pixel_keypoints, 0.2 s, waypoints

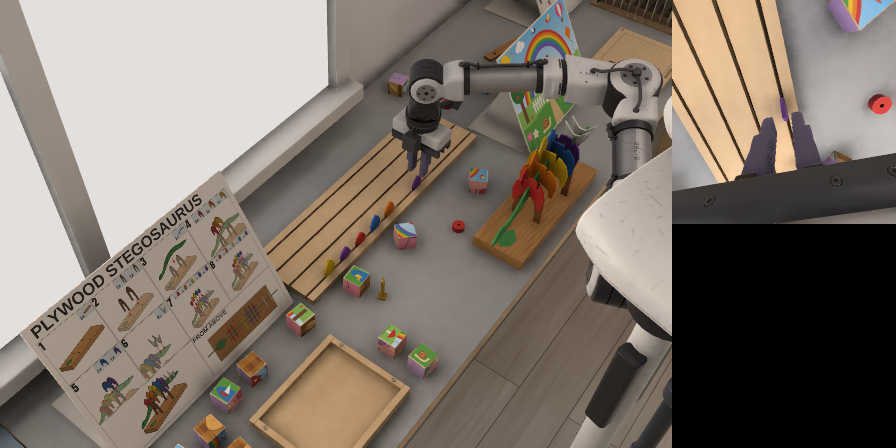R 169 -117 1636, 1 66 75, 78 46 -41, 18. Base. Camera 1232, -1 -66 -75

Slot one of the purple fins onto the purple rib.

R584360509572418509587430509 B500500500
